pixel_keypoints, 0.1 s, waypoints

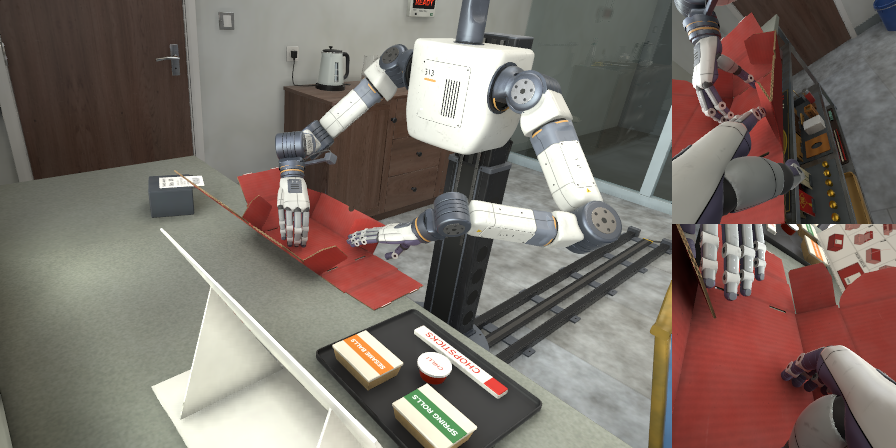R -93 22 1195, -7 90 42, 18 43 -88, 84, tips 15 -4 125, 21 95 126, 4 95 125, -13 98 121, -28 96 106. L 124 92 1117, -20 84 51, 78 45 -43, 73, tips 32 -61 113, 26 -144 96, 3 -155 100, -18 -144 98, -40 -123 85. Base. Camera 1366, 6 -90 -44

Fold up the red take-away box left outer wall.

R463453506460508501465531513t500517501i500494501m500496501r500500500l500502500 L565494500566572502536545499t500501500i502499499m501501502r500500500l500500500 B499500500
